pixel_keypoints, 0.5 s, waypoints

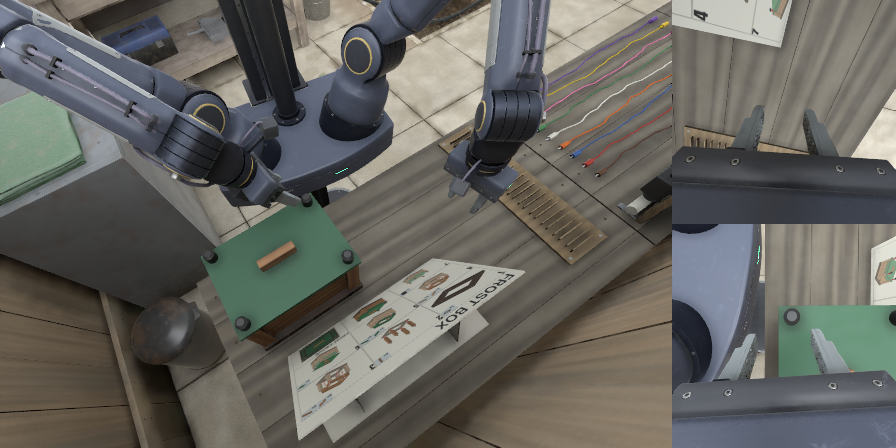R -104 -68 639, 43 17 89, 61 68 -42, 60. L 262 -50 653, 8 46 88, -68 -62 39, 44. Base. Camera 777, -9 -46 -88

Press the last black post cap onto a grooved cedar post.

R366421439406430451426470448 L646407500614449500640476500 B500500500
